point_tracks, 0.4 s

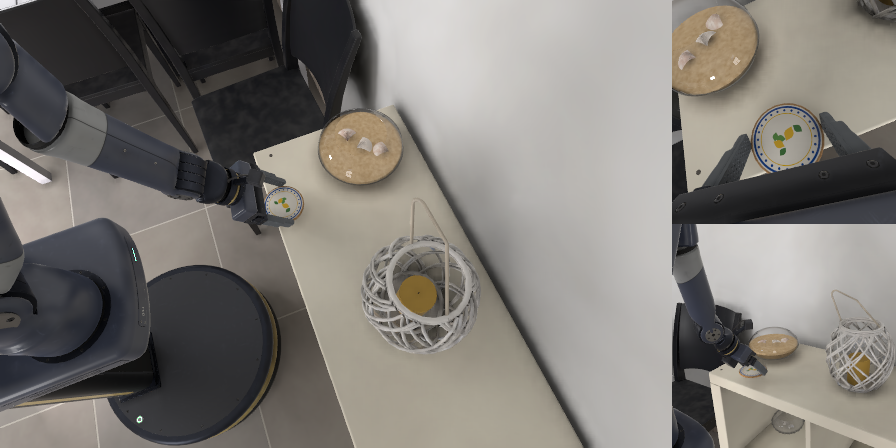R -113 -47 782, 64 15 75, 23 90 -38, 88. Camera 765, -5 -37 -93
0: (234.2, 188.5, 0.692)
1: (277.7, 179.4, 0.802)
2: (286.5, 223.8, 0.762)

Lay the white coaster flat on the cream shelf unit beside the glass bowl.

0: (264.2, 167.5, 0.739)
1: (295.6, 159.2, 0.853)
2: (312.5, 193.4, 0.818)
